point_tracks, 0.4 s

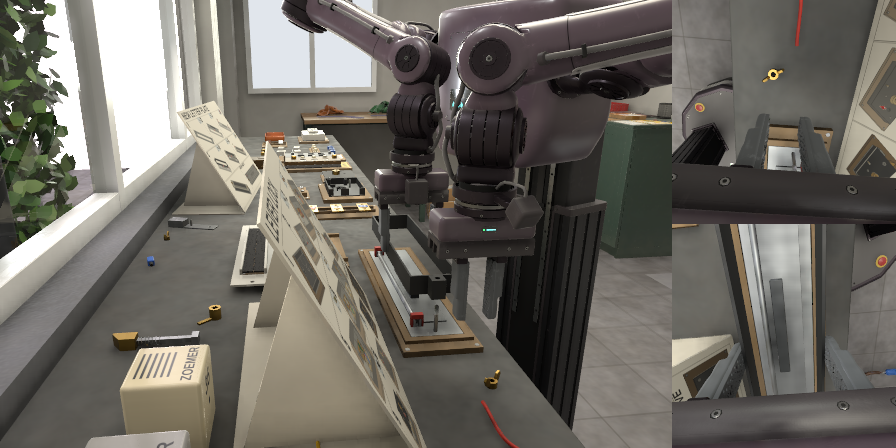R 121 31 850, 1 96 30, 99 -4 10, 70. L 168 101 621, 1 96 29, -99 4 -9, 27. Base. Camera 1191, -1 -96 -30
0: (410.6, 170.1, 0.814)
1: (381.2, 242.8, 0.845)
2: (434.6, 240.5, 0.854)
10: (481.3, 211.0, 0.586)
11: (454.8, 307.5, 0.619)
12: (492.2, 305.5, 0.623)
base: (0.000, 0.000, 0.000)

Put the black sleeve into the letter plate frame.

0: (410.6, 172.4, 0.815)
1: (383.7, 244.9, 0.847)
2: (432.3, 242.7, 0.855)
10: (481.2, 211.3, 0.586)
11: (454.7, 307.8, 0.619)
12: (492.1, 305.8, 0.623)
